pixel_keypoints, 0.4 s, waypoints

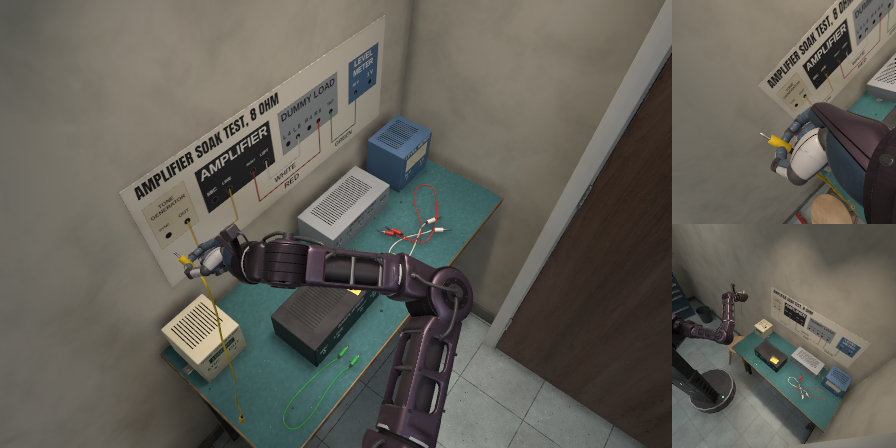R -247 70 761, -91 40 11, -10 -48 87, 1, tips 15 29 90, 16 47 91, 5 37 53, -9 36 47, -18 35 43. Base. Camera 1234, -2 -63 -78

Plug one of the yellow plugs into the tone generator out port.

R462550654408593666410585658t502514493i504485490m500500500r500500500l500500500 B500500500
